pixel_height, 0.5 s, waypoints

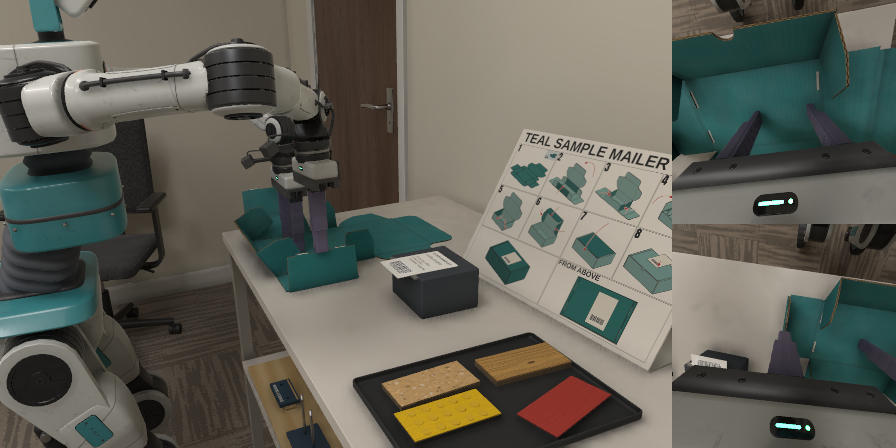R -49 380 982, 3 100 -7, -36 8 93, 0. L -123 448 1201, 1 100 0, -36 0 93, 84. Base. Camera 462, -2 33 95, 100 5 0

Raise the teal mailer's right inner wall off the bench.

R311218121483500494501 L293244001500500500501 B500500500
